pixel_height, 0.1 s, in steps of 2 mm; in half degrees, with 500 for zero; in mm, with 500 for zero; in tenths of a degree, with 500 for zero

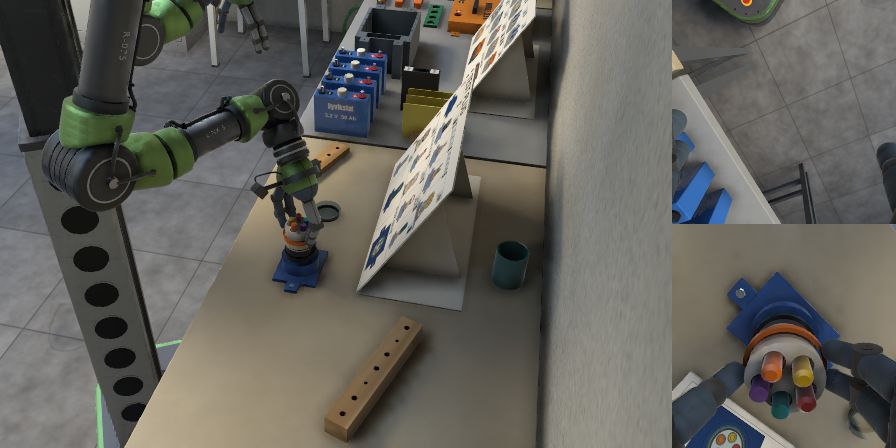R -70 856 1029, 0 100 -1, -58 1 81, 52, tips 0 -35 145, 12 34 146, -12 34 146. L -229 760 1628, 0 100 0, -73 0 69, 126, tips 0 75 145, 12 -74 147, -12 -74 147. Base. Camera 1802, 0 64 77, 100 0 0

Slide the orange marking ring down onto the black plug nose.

R298230470500500499492t500505499i500496499m500497500 B500500500
